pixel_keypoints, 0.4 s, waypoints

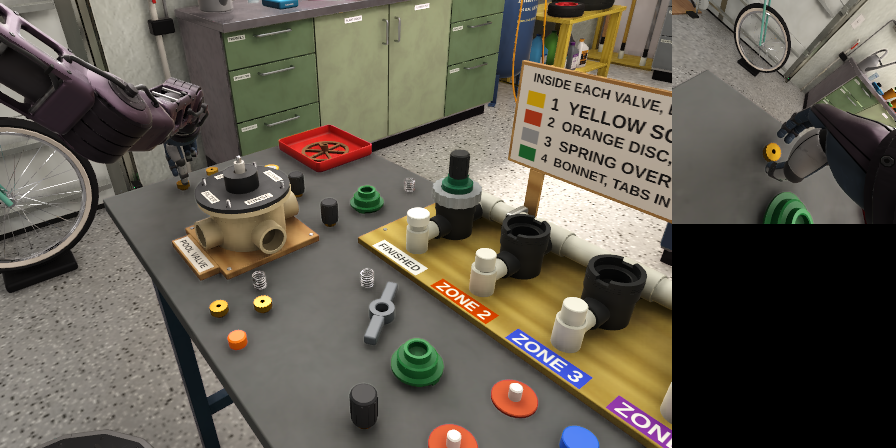R -312 -99 1014, 5 85 53, -48 -44 76, 36, tips 13 15 104, 20 63 105, 5 64 105, -8 34 55, -18 33 50. Base. Camera 471, -5 -85 -53

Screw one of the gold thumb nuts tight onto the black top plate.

R334353509350443512344430506t500504500i500496500m500496500r500500500l500500500 B500500500
